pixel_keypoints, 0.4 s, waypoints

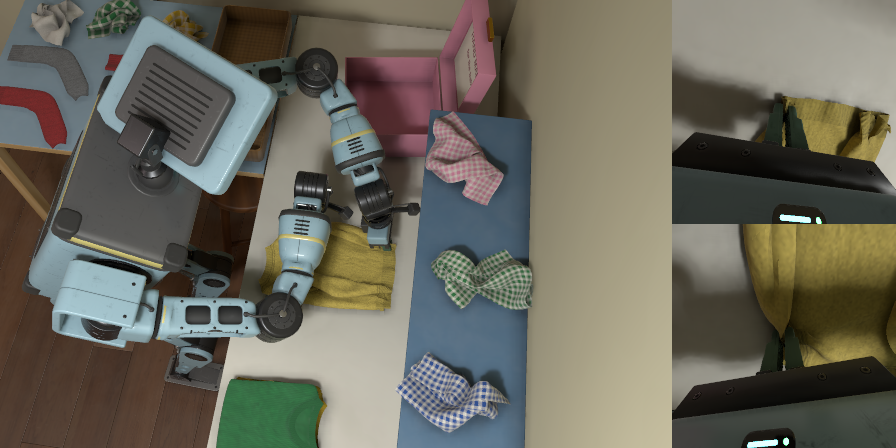R -52 2 1783, 2 40 91, -13 91 -40, 5. L 127 50 1758, 21 53 82, -15 85 -51, 6. Base. Camera 2399, -1 -44 -90

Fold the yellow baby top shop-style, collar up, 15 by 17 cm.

R476470498479495498478504499 L542490499549533501550523498 B500500500
